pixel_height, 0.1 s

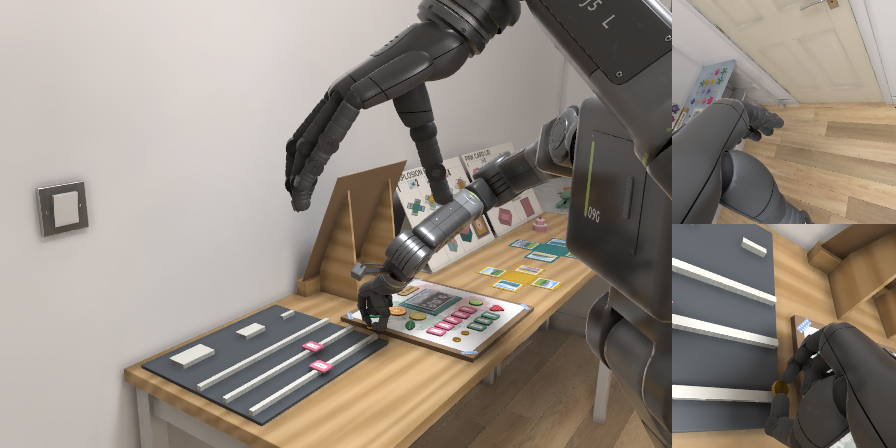R 81 574 1242, 0 100 -1, -46 1 89, 4, tips 18 32 106, 18 60 108, 6 44 65, -10 41 58, -21 40 52. L 31 114 516, 0 100 0, 100 0 5, 96, tips 15 12 123, 21 -106 124, 4 -106 125, -13 -107 122, -28 -104 102. Base. Camera 609, 0 27 96, 100 0 0

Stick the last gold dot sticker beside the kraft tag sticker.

R380314045500500500496t500504497i501493497m500501498r500500499l500501499 L372190494500500500500 B500500500
